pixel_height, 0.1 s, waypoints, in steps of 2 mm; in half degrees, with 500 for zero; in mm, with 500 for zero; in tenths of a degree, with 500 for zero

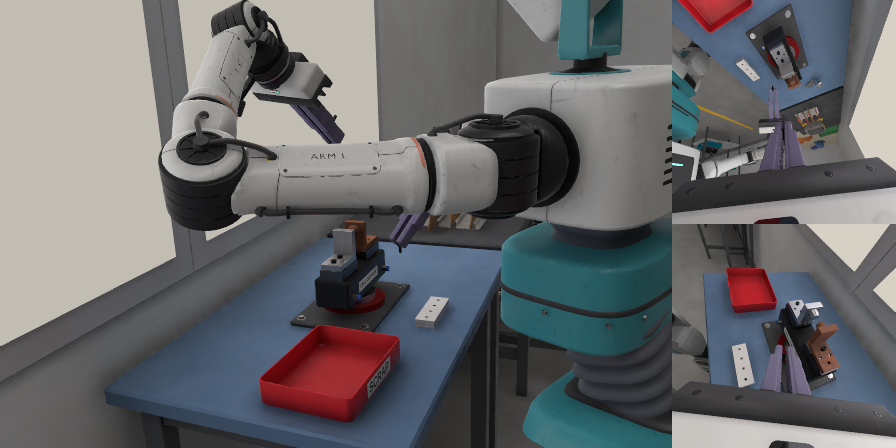R 103 362 1146, -59 70 -40, -64 -10 76, 8. L -13 142 1041, 45 67 59, -75 -8 66, 4. Base. Camera 1355, -2 27 96, 100 6 0

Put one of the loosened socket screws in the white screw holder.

R424269474483505507492 L332135606500499500496 B500500500
